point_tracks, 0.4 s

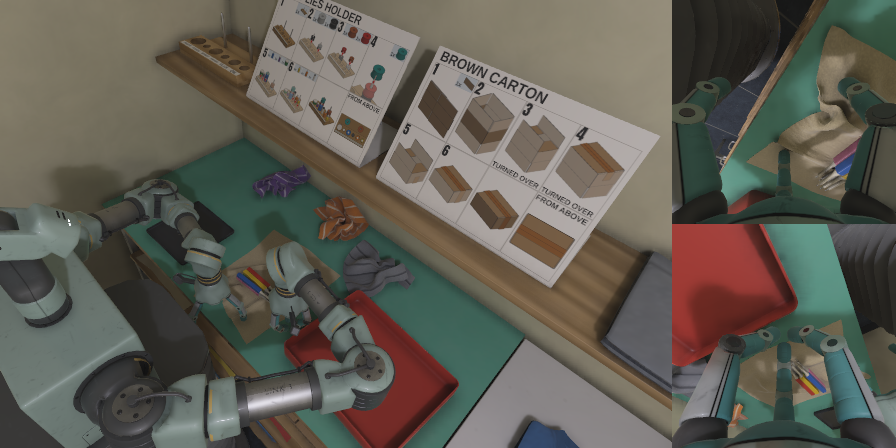R -115 246 1072, -6 69 72, -95 -25 16, 10, tips 0 -13 147, 11 7 147, -11 7 147. L -325 239 1180, -8 71 70, -32 -68 66, 129, tips 0 72 146, 62 -36 147, -64 -37 146. Base. Camera 1043, 6 -70 -71
0: (287.8, 294.3, 0.986)
1: (294.4, 324.0, 1.070)
2: (282.9, 320.4, 1.075)
3: (0.000, -0.013, 0.147)
4: (0.011, 0.007, 0.147)
5: (-0.011, 0.007, 0.147)
10: (210.4, 283.5, 1.097)
11: (212.0, 289.1, 1.229)
12: (219.8, 333.7, 1.131)
13: (0.000, 0.072, 0.146)
14: (0.062, -0.036, 0.147)
15: (-0.064, -0.037, 0.146)
base: (0.000, 0.000, 0.000)

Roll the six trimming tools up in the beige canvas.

0: (287.6, 294.3, 0.986)
1: (294.2, 323.9, 1.070)
2: (282.7, 320.4, 1.075)
3: (0.000, -0.014, 0.146)
4: (0.012, 0.006, 0.147)
5: (-0.012, 0.007, 0.146)
10: (210.4, 283.4, 1.097)
11: (213.0, 294.5, 1.217)
12: (218.7, 327.6, 1.144)
13: (0.000, 0.056, 0.148)
14: (0.043, -0.025, 0.149)
15: (-0.043, -0.025, 0.149)
